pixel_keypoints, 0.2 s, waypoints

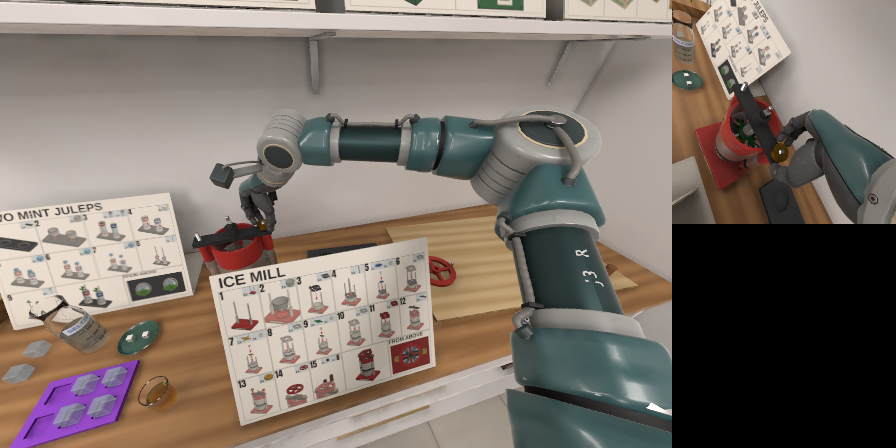R -165 -5 506, 1 79 61, -76 -39 52, 35, tips 15 22 124, 24 71 126, 6 72 126, -10 40 63, -22 39 57. Base. Head -14 37. Camera 570, 0 -79 -61

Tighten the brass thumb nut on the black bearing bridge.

R415422503436498520418493486t500500500i500500500m500500500r500500502l501500501 B500500500
